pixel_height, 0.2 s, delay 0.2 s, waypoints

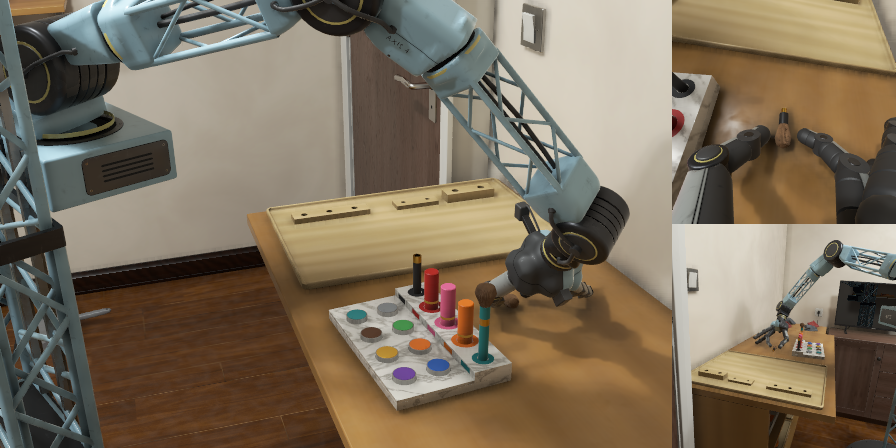R 270 661 1179, -21 73 65, 94 -4 34, 36, tips 0 -31 176, 30 125 157, 0 28 178, -30 123 159. Camera 690, -2 41 91, 100 4 0

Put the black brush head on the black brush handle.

R512296022499501499501t500499500i500500500m500501500r500502498
